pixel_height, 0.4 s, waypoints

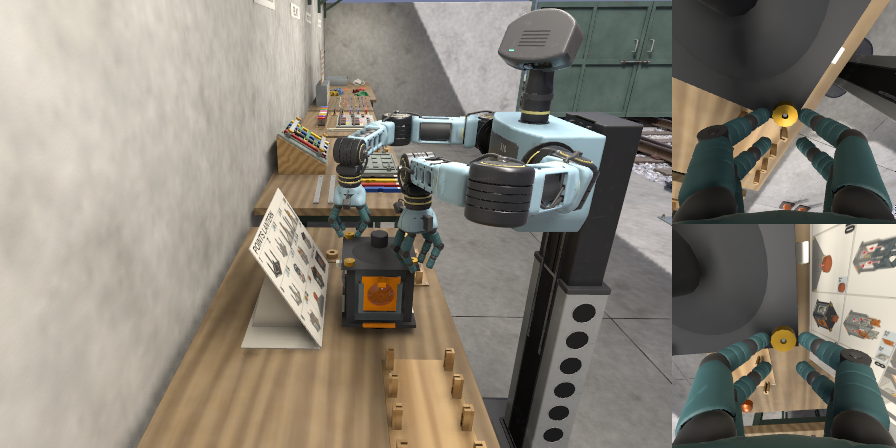R 36 478 1090, 1 100 8, -99 0 12, 29, tips 18 -22 131, 19 23 131, -19 22 131, -19 -22 131. L 185 477 902, 4 100 -7, 91 -1 41, 28, tips 18 22 131, 19 -22 131, -19 -22 131, -19 22 131. Base. Camera 676, 0 39 92, 100 0 0

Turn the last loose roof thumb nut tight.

R343230197500388500500t500500500i500500500m500499500r500500500 L419259197499388500500t500500500i500500500m500500500r500500500 B500500500
